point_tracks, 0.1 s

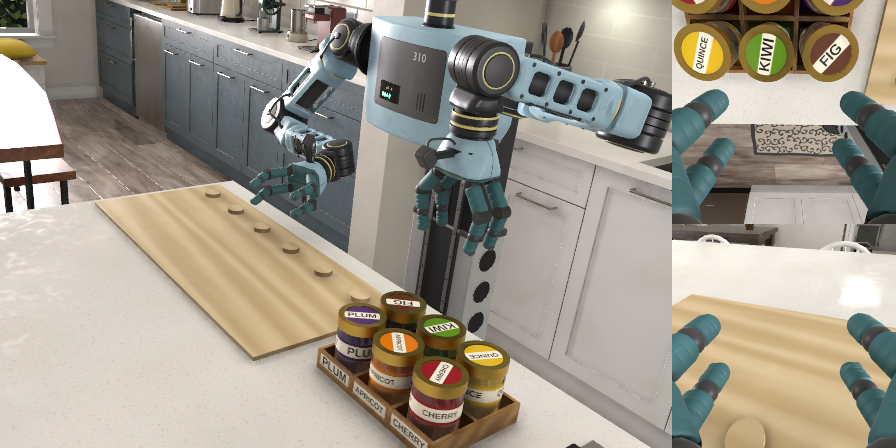R -116 -50 1316, -55 42 -72, -83 -27 48, 79, tips 19 -48 131, 19 48 131, -19 48 131, -19 -47 131. L 162 9 923, -9 92 38, -60 -35 72, 70, tips 18 43 131, 19 -43 131, -19 -43 131, -19 43 131. Base. Camera 576, 9 -92 -38
0: (311.0, 174.3, 1.402)
1: (295.7, 203.7, 1.292)
2: (254.9, 190.5, 1.340)
3: (0.019, -0.048, 0.131)
4: (0.019, 0.048, 0.131)
5: (-0.019, 0.048, 0.131)
6: (-0.019, -0.047, 0.131)
10: (469.1, 143.6, 0.877)
11: (431.6, 217.8, 0.955)
12: (479.7, 241.8, 0.890)
13: (0.018, 0.043, 0.131)
14: (0.019, -0.043, 0.131)
15: (-0.019, -0.043, 0.131)
16: (-0.019, 0.043, 0.131)
base: (0.000, 0.000, 0.000)

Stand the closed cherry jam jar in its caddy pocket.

done
